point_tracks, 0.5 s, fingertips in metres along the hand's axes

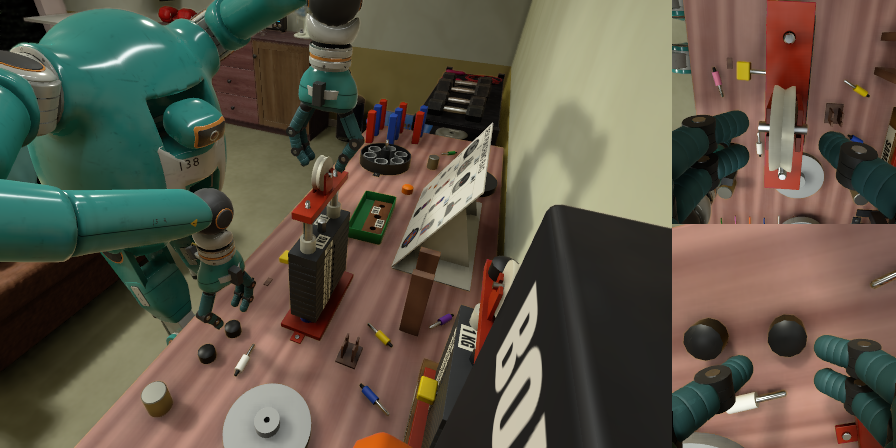R -206 170 693, -4 81 59, 52 -49 70, 37, tips 0 -28 145, 12 26 146, -12 26 146. L -20 -110 603, -8 79 61, 92 29 -26, 43, tips 0 30 145, 12 -29 147, -12 -29 146. Base. Camera 623, 4 -80 -60
0: (219.1, 265.0, 0.622)
1: (217.1, 320.9, 0.673)
2: (238.7, 301.4, 0.713)
3 thumb: (0.000, -0.028, 0.145)
4 index: (0.012, 0.026, 0.146)
5 middle: (-0.012, 0.026, 0.146)
10: (327.6, 84.5, 0.531)
11: (340.1, 162.4, 0.595)
12: (306.0, 153.2, 0.612)
13 thumb: (0.000, 0.030, 0.145)
14 index: (0.012, -0.029, 0.147)
15 middle: (-0.012, -0.029, 0.146)
base: (0.000, 0.000, 0.000)

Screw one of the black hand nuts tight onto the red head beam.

0: (219.2, 264.8, 0.622)
1: (217.1, 320.9, 0.673)
2: (238.9, 301.1, 0.713)
3 thumb: (0.000, -0.028, 0.146)
4 index: (0.012, 0.027, 0.146)
5 middle: (-0.012, 0.027, 0.146)
10: (327.4, 83.6, 0.530)
11: (337.0, 160.9, 0.596)
12: (308.7, 153.3, 0.609)
13 thumb: (0.000, 0.026, 0.145)
14 index: (0.012, -0.024, 0.147)
15 middle: (-0.012, -0.025, 0.146)
